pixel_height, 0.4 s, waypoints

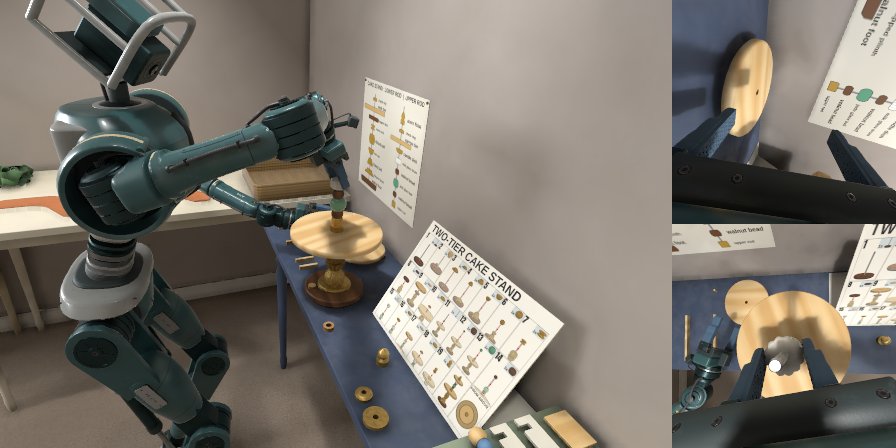R 24 390 1020, 35 91 23, 53 1 -85, 43. L 8 633 1228, 98 19 3, 19 -98 2, 110. Base. Camera 735, 2 45 89, 100 -4 0

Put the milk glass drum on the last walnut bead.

R338182339500500500487 L329227102 B500500500
